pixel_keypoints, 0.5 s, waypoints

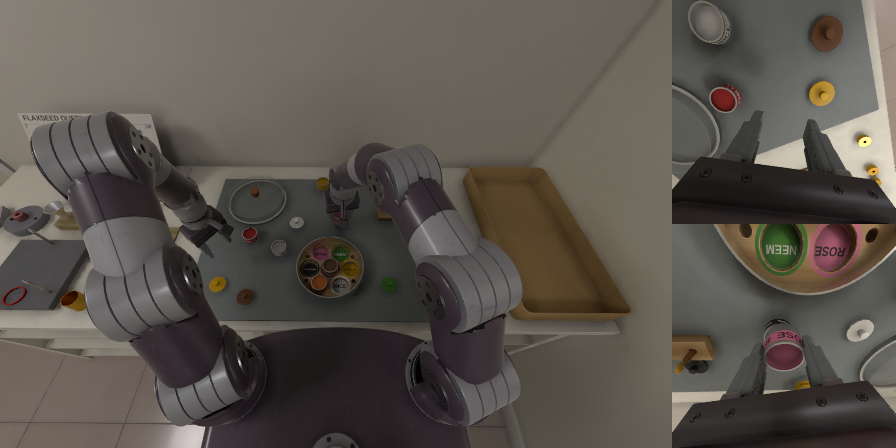R 12 -31 855, -4 38 92, -98 17 -12, 47. L -336 60 760, 0 57 82, -59 66 -46, 53. Base. Head 0 55. Camera 790, 0 -57 -82

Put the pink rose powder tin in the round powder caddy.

R486501428492520441475531430 L364493500371544500391517500 B500500500
